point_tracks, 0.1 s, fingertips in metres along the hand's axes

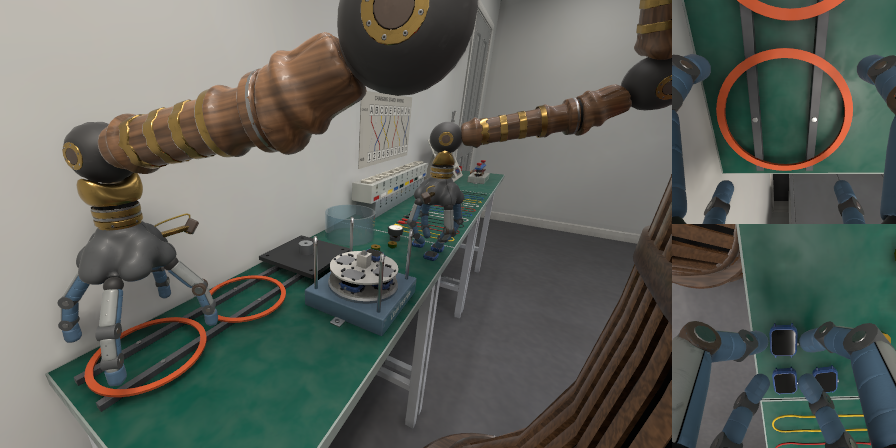R 286 39 892, -1 94 34, -17 -34 93, 53, tips 0 -36 178, 36 0 179, 0 36 178, -36 0 178. L -322 168 510, -1 94 34, 98 -6 20, 190, tips 0 104 179, 105 0 179, 0 -105 179, -104 0 179. Camera 1205, 1 -94 -34
0: (437.3, 196.9, 0.851)
1: (438.3, 241.3, 0.858)
2: (426.6, 231.9, 0.926)
3 thumb: (0.000, -0.036, 0.178)
4 index: (0.036, 0.000, 0.179)
5 middle: (0.000, 0.036, 0.178)
6 ring: (-0.036, 0.000, 0.178)
10: (128.2, 258.9, 0.469)
11: (209.8, 315.7, 0.531)
12: (72.1, 331.3, 0.489)
13 thumb: (0.000, 0.104, 0.179)
14 index: (0.105, 0.000, 0.179)
15 middle: (0.000, -0.105, 0.179)
16 ring: (-0.104, 0.000, 0.179)

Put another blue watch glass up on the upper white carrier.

0: (437.2, 198.3, 0.852)
1: (438.0, 242.6, 0.860)
2: (426.5, 233.1, 0.927)
10: (128.1, 258.9, 0.469)
11: (209.9, 315.6, 0.531)
12: (72.2, 331.3, 0.489)
15 middle: (0.000, -0.104, 0.178)
16 ring: (-0.105, 0.000, 0.179)
